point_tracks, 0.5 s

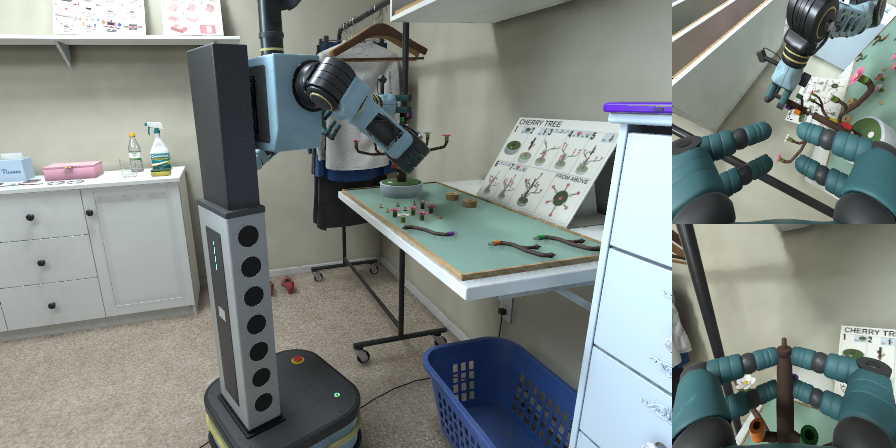R 242 -412 1441, 82 -18 54, 57 22 -79, 5, tips 19 -10 107, 19 11 107, -19 12 108, -19 -11 108. L 16 -384 1534, 86 -6 -50, -4 98 -18, 20, tips 19 18 109, 19 -18 109, -19 -18 109, -19 19 109. Base. Camera 1168, -3 -96 -29
0: (379.1, 103.4, 1.376)
1: (403.4, 102.6, 1.451)
2: (408.5, 102.6, 1.431)
3: (0.019, -0.010, 0.107)
4: (0.019, 0.011, 0.107)
5: (-0.019, 0.012, 0.108)
6: (-0.019, -0.011, 0.108)
10: (312.0, 123.5, 1.595)
11: (339.3, 122.9, 1.531)
12: (339.7, 112.4, 1.538)
13: (0.019, 0.018, 0.109)
14: (0.019, -0.018, 0.109)
15: (-0.019, -0.018, 0.109)
16: (-0.019, 0.019, 0.109)
base: (0.000, 0.000, 0.000)

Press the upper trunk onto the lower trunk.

0: (379.1, 106.6, 1.378)
1: (403.6, 105.6, 1.452)
2: (407.7, 105.6, 1.436)
3: (0.019, 0.000, 0.100)
4: (0.019, -0.007, 0.091)
5: (-0.019, -0.007, 0.088)
6: (-0.019, 0.008, 0.090)
10: (312.0, 123.5, 1.595)
11: (339.3, 122.9, 1.530)
12: (339.7, 112.4, 1.538)
14: (0.019, -0.019, 0.109)
15: (-0.019, -0.019, 0.109)
16: (-0.019, 0.019, 0.108)
